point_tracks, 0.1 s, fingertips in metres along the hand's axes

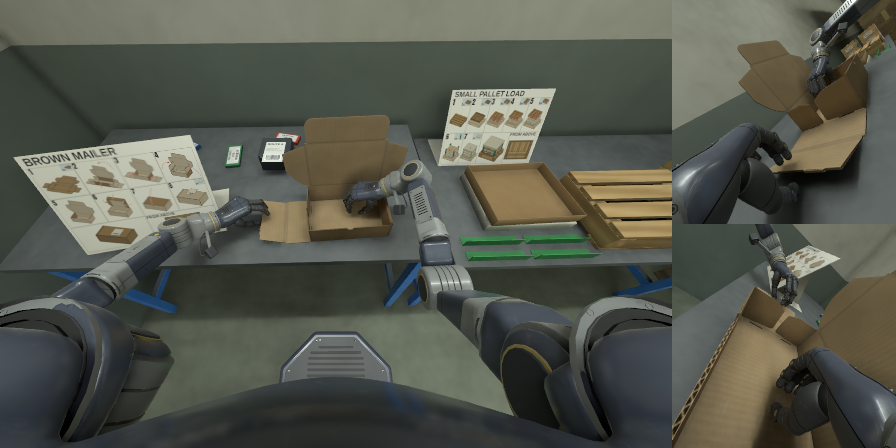R 68 -47 775, -20 50 84, -96 -26 -7, 21, tips 15 29 124, 21 64 126, 4 65 125, -13 66 121, -28 68 109. L -250 -23 748, 44 13 89, -63 75 20, 31, tips 15 -24 124, 23 -70 126, 6 -70 125, -10 -40 66, -22 -39 60. Base. Head 0 57. Camera 647, 0 -54 -84
0: (365.4, 187.6, 0.674)
1: (360.1, 211.1, 0.777)
2: (348.9, 207.9, 0.774)
3 thumb: (0.015, 0.029, 0.124)
4 index: (0.021, 0.064, 0.126)
5 middle: (0.004, 0.065, 0.125)
6 ring: (-0.013, 0.066, 0.121)
7 little: (-0.028, 0.068, 0.109)
10: (229.2, 209.4, 0.641)
11: (255.9, 221.9, 0.753)
12: (264.5, 210.3, 0.743)
13 thumb: (0.015, -0.024, 0.124)
14 index: (0.023, -0.070, 0.126)
15 middle: (0.006, -0.070, 0.125)
16 ring: (-0.010, -0.040, 0.066)
17 little: (-0.022, -0.039, 0.060)
base: (0.000, 0.000, 0.000)
head: (-0.001, 1.000)

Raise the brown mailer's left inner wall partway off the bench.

0: (365.1, 190.5, 0.685)
1: (361.3, 213.8, 0.788)
2: (347.2, 209.9, 0.784)
3 thumb: (0.007, 0.017, 0.125)
4 index: (0.021, 0.064, 0.125)
10: (231.0, 209.5, 0.643)
11: (257.5, 221.7, 0.755)
12: (266.1, 210.1, 0.744)
17 little: (-0.021, -0.039, 0.059)
